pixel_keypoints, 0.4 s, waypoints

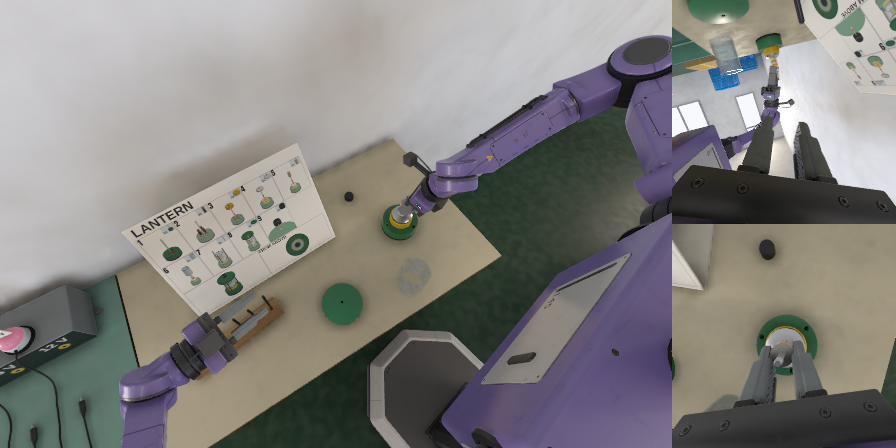R 189 -47 811, -26 25 93, 60 -72 36, 23. L -156 158 592, 72 -54 44, -59 -81 -3, 27. Base. Camera 814, -3 -47 -88

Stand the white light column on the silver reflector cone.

R594448501564484498575462504 L363687500412606500426635500 B500500500
